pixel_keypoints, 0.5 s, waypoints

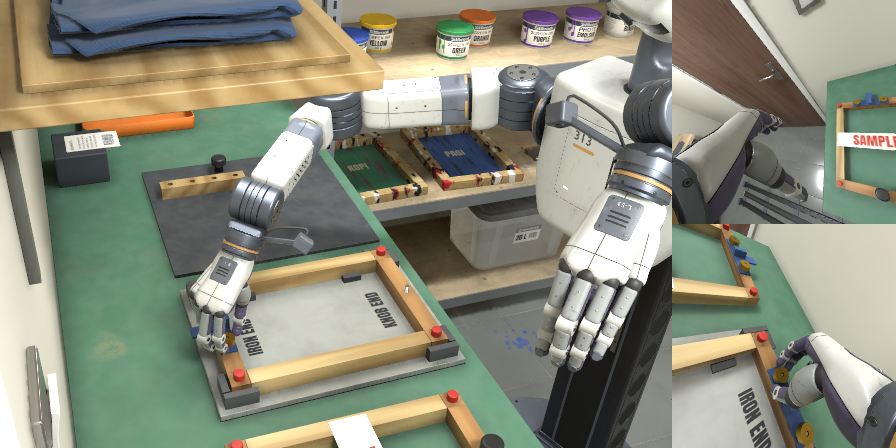R -174 182 1265, -4 82 56, -51 47 -72, 29, tips 15 25 125, 24 69 126, 6 68 126, -10 41 65, -21 39 58. L 241 95 800, -5 83 56, 59 -43 69, 96, tips 15 12 123, 21 -106 124, 4 -106 125, -13 -107 122, -28 -104 102. Base. Camera 924, 5 -83 -56

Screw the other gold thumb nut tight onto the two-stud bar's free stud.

R388579500390660494392674506t500508500i499491500m500493500r500500501l500500501 L761492500 B500500500
